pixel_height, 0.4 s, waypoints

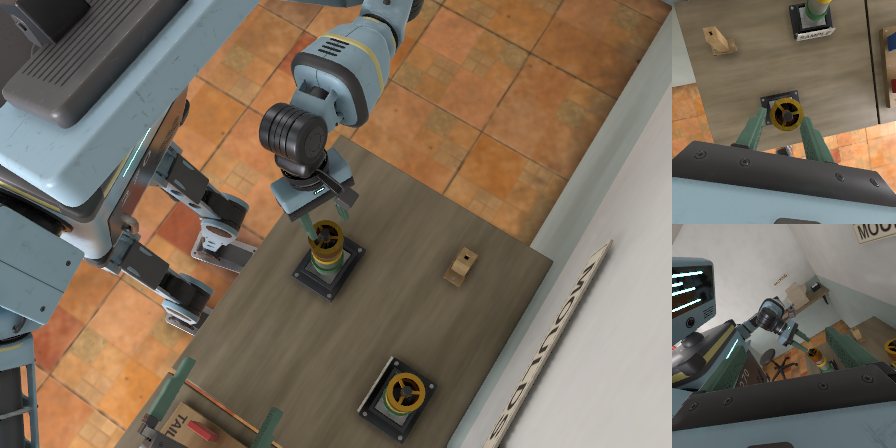R -131 827 69, 45 7 89, 79 44 -43, 110. L -26 1047 352, 19 94 -28, -84 1 -54, 48. Camera 1268, -1 95 32, 100 1 0

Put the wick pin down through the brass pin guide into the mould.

R229392441 L367184253500500500512
